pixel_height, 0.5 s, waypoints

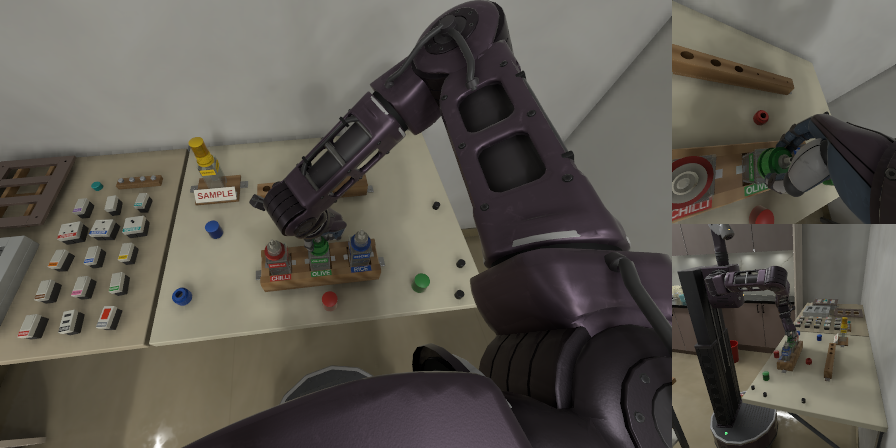R -37 521 290, -13 98 -17, 58 21 79, 30, tips 13 17 104, 20 60 105, 6 60 105, -9 35 47, -18 35 43. Base. Head -19 58. Camera 659, 0 84 54, 100 0 0

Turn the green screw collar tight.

R317240138500459500509t500494500i500506500m500506500r500500500l500500501 E501500
